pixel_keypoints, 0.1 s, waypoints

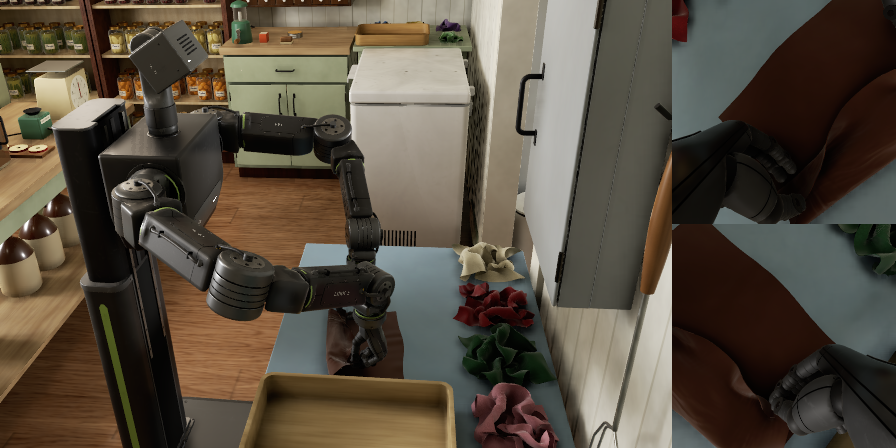R 36 281 1347, -62 69 39, 79 55 28, 0, tips 15 43 101, 19 47 105, 7 47 105, -8 36 47, -18 35 43. L 24 201 1508, -62 68 38, -78 -56 -27, 19, tips 12 -23 105, 20 -55 105, 5 -56 105, -8 -34 56, -18 -33 49. Base. Camera 1675, -3 -88 -47

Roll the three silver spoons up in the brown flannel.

R553647500512698500520705500t501517490i498488495m497489494r500500500l500499501 L550575499508618499524633500t500504500i500495500m500496500r500500500l500500499 B500500500
